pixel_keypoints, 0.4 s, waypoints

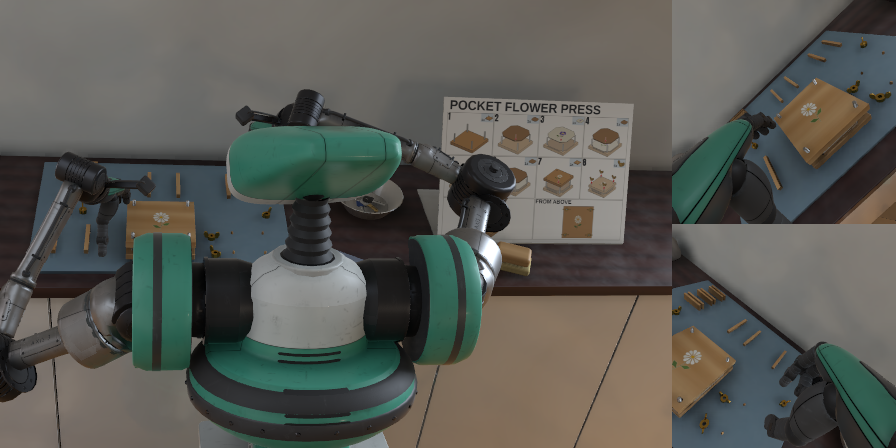R -157 -103 1788, -30 78 55, -34 -62 70, 24, tips 15 17 124, 15 70 126, 6 43 74, -10 40 66, -21 39 60. L -407 8 1729, -8 78 62, -6 61 -79, 96, tips 15 30 112, 21 -124 112, 4 -124 114, -13 -125 110, -29 -119 90. Base. Camera 1184, 12 -79 -60

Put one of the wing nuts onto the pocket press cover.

R428360509412443513409429506t500512500i500489500m500500500r500500500l500500500 L265431492259542492278484492t500500500i500499500m500500500l500498499 B500500500
